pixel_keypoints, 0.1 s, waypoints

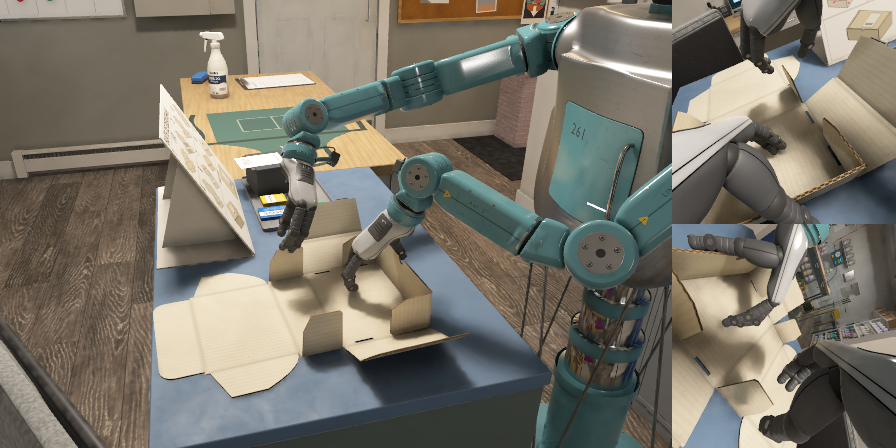R -90 24 1036, -40 87 28, 29 41 -86, 46, tips 15 16 124, 21 77 125, 4 77 126. L 75 81 1050, 14 63 76, 86 -45 22, 93, tips 15 8 124, 21 -98 126, 5 -100 124. Base. Camera 1430, 0 -89 -45

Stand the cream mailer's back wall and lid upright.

R473440505446517503453539508t500504500i500497500m500496500 L534511504565548502516591506t500498500i500499500m499501501 B500501500
